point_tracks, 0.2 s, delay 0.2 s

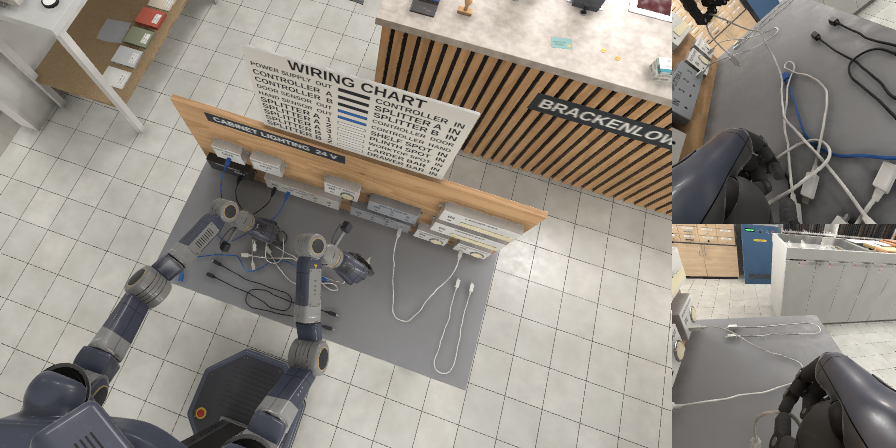R 92 122 1274, 38 -4 93, 65 72 -24, 0, tips 18 38 106, 19 50 108, 7 45 63, -10 43 56, -22 42 51. L -234 64 1426, -1 32 95, -97 -24 7, 10, tips 17 -29 107, 18 -65 108, 6 -43 74, -10 -40 66, -22 -39 60. Base. Camera 1402, 0 -31 -95
0: (351.5, 267.9, 1.163)
1: (362.4, 260.1, 1.276)
2: (366.7, 264.9, 1.272)
3: (0.018, 0.038, 0.106)
4: (0.019, 0.050, 0.108)
5: (0.007, 0.045, 0.063)
6: (-0.010, 0.043, 0.056)
7: (-0.022, 0.042, 0.051)
10: (262.2, 231.3, 1.312)
11: (263.6, 240.5, 1.427)
12: (271.9, 242.6, 1.425)
13: (0.017, -0.029, 0.107)
14: (0.018, -0.065, 0.108)
15: (0.006, -0.043, 0.074)
16: (-0.010, -0.040, 0.066)
17: (-0.022, -0.039, 0.060)
base: (0.000, 0.000, 0.000)

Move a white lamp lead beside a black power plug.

0: (351.3, 267.8, 1.163)
1: (362.2, 260.1, 1.276)
2: (366.6, 264.8, 1.271)
3: (0.019, 0.044, 0.102)
4: (0.020, 0.044, 0.104)
5: (0.007, 0.044, 0.063)
7: (-0.021, 0.041, 0.051)
10: (262.4, 231.8, 1.317)
11: (264.0, 240.9, 1.432)
12: (271.9, 242.9, 1.430)
13: (0.017, -0.031, 0.107)
14: (0.018, -0.062, 0.108)
16: (-0.010, -0.041, 0.066)
